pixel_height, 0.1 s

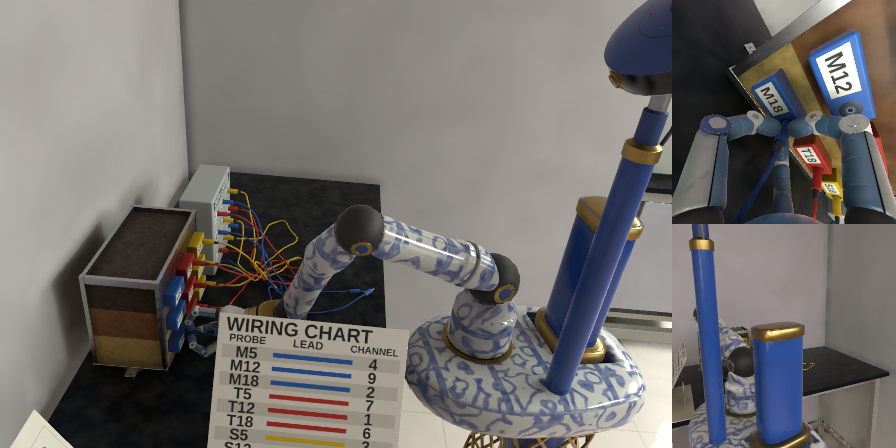R -275 938 1062, -94 33 3, -14 -47 87, 12, tips 0 -13 131, 12 7 128, -15 5 131. Base. Camera 990, 4 50 86, 100 -7 0

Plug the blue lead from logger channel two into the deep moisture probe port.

R188332052500500500506t500496500i503502500m497502499
